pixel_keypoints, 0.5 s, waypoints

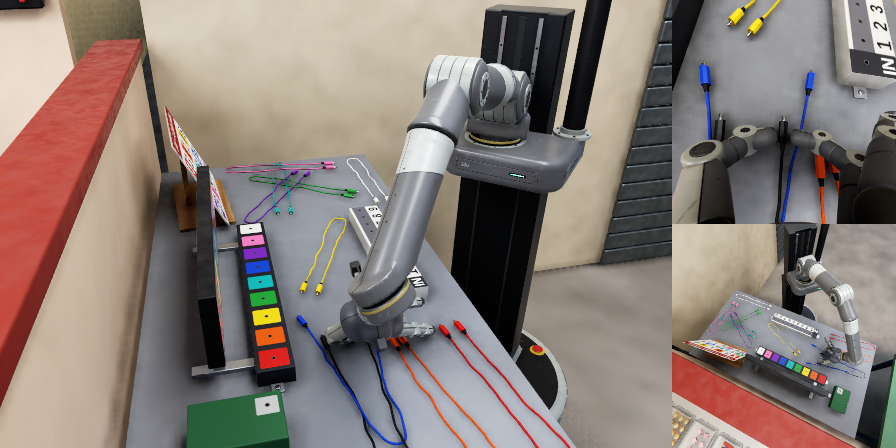R 57 216 1105, -5 41 91, 96 -22 15, 16, tips 0 -21 158, 30 122 159, 0 18 160, -30 125 157. Base. Camera 1535, -1 -88 -48

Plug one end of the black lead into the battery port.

R534641502520666502535660502t500503501i500502498m500496500r500500500 B500500500
